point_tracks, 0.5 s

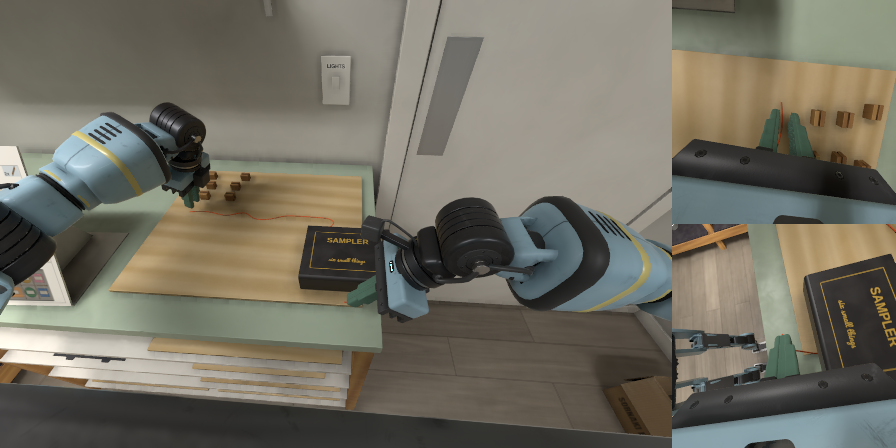R 33 124 421, -59 52 62, 6 -73 68, 0. L -365 -61 643, -30 60 74, 21 -72 67, 14. Base. Head 4 47. Camera 1379, 0 -68 -73
0: (410.5, 267.9, 0.347)
1: (354.6, 303.3, 0.414)
2: (354.7, 292.1, 0.428)
10: (184.4, 162.2, 0.554)
11: (194.8, 194.8, 0.654)
12: (186.9, 203.5, 0.631)
base: (0.000, 0.000, 0.000)
head: (0.068, 0.822)

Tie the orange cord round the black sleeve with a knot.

0: (410.2, 267.9, 0.347)
1: (354.3, 303.3, 0.414)
2: (354.5, 292.1, 0.428)
10: (185.2, 169.9, 0.569)
11: (195.2, 200.5, 0.669)
12: (187.6, 209.2, 0.647)
